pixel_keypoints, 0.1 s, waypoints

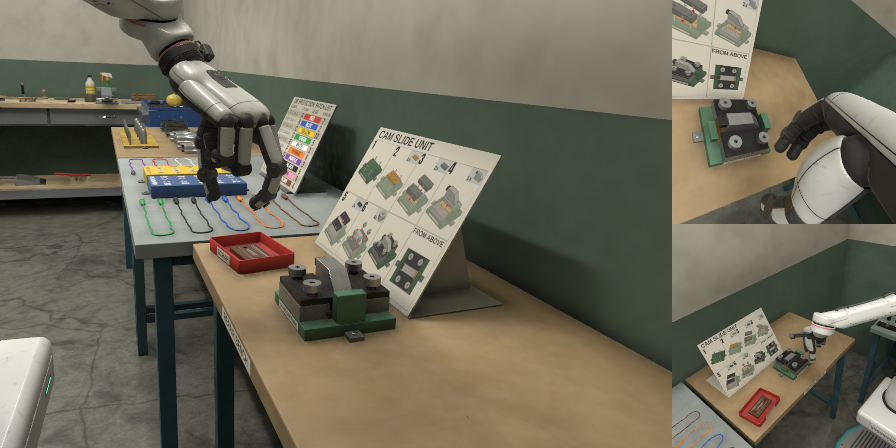R -150 -48 870, -5 97 26, 92 15 -37, 60, tips 21 26 176, 33 106 177, 9 108 177, -14 57 93, -30 55 84. Base. Camera 389, 4 -96 -26

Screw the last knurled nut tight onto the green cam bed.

done
